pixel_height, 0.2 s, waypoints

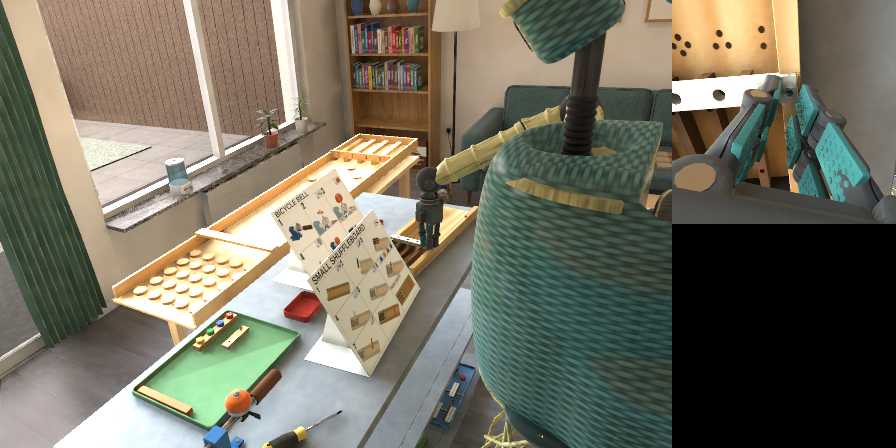R 253 863 1547, 0 100 -1, 53 -1 -85, 17. Base. Camera 928, -4 44 90, 100 8 0

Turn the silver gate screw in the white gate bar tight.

R430242066500449500500 B500500500
